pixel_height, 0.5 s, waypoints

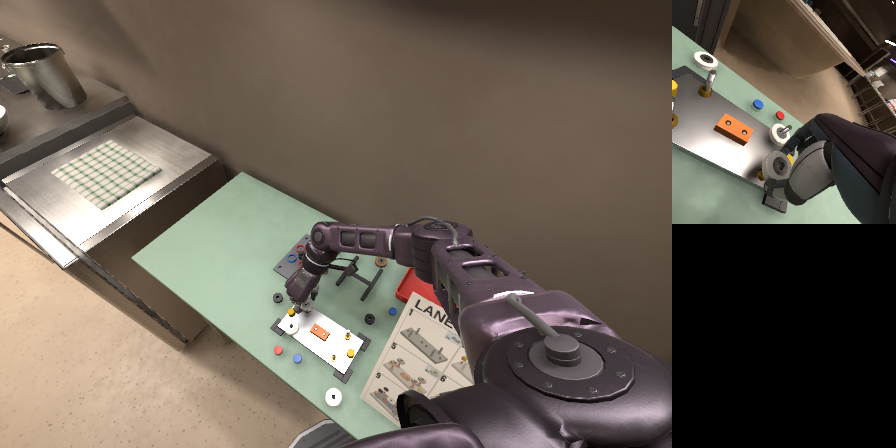R -75 706 310, 0 100 0, -69 -1 -72, 18, tips 12 17 104, 13 59 105, 5 38 53, -8 35 48, -18 35 43. Base. Camera 758, 0 78 62, 100 0 0

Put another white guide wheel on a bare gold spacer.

R306305039500500500485t502514498i501486496m500500500r500501499l500500500 B500500500
